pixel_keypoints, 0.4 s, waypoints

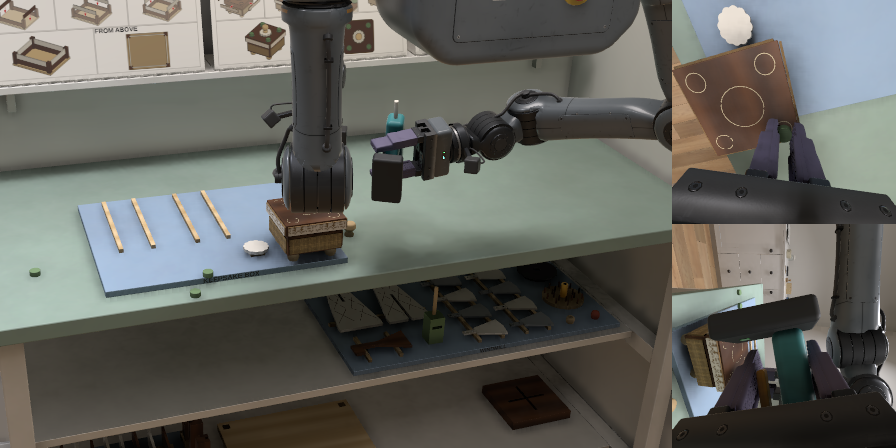R 73 -108 1705, -94 22 -26, 0 -76 -65, 52. L -31 -66 1798, -4 89 45, 7 -45 89, 16. Base. Camera 1630, 4 -90 -44

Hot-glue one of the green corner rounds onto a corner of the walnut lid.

R607382500541426499543379501 L484355502483440505481458499 B500500500
